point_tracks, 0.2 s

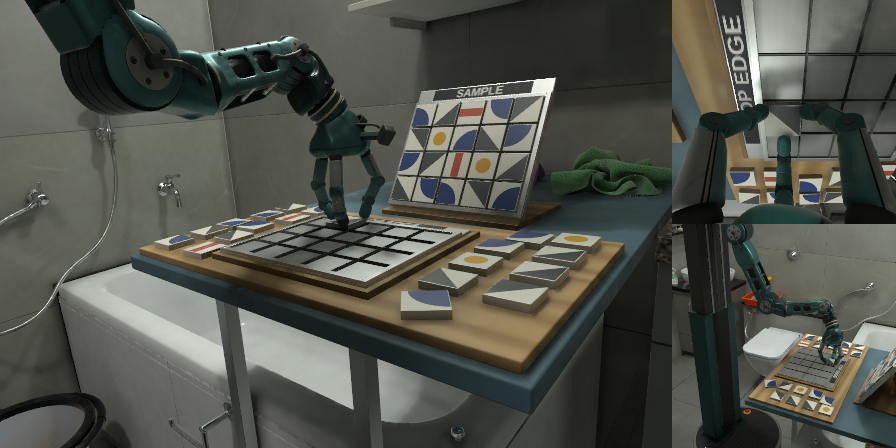R 17 -19 751, 10 97 23, -95 16 -28, 42, tips 0 -30 153, 26 15 153, -25 15 152. Base. Camera 211, -8 -97 -24
0: (338.4, 136.3, 0.723)
1: (363.4, 208.4, 0.759)
2: (327.1, 214.3, 0.742)
3: (0.000, -0.030, 0.153)
4: (0.026, 0.015, 0.153)
5: (-0.025, 0.015, 0.152)
base: (0.000, 0.000, 0.000)

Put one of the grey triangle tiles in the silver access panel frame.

0: (338.3, 136.4, 0.723)
1: (359.1, 209.1, 0.757)
2: (331.3, 213.7, 0.744)
3: (0.000, -0.028, 0.152)
4: (0.023, 0.013, 0.151)
5: (-0.024, 0.015, 0.152)
